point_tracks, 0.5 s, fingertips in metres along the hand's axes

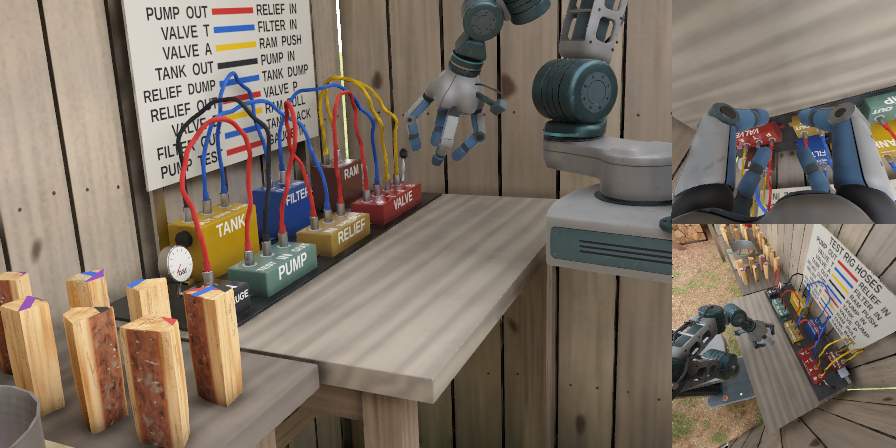R 194 -146 1455, -22 81 54, -97 -23 -5, 60, tips 0 -39 157, 40 0 157, 0 39 158, -39 0 158. Base. Camera 445, -7 -96 -26
0: (455.8, 89.3, 1.390)
1: (456.6, 151.3, 1.457)
2: (416.3, 141.5, 1.453)
3 thumb: (0.000, -0.039, 0.157)
4 index: (0.040, 0.000, 0.157)
5 middle: (0.000, 0.039, 0.158)
6 ring: (-0.039, 0.000, 0.158)
base: (0.000, 0.000, 0.000)

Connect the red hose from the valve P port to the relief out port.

done
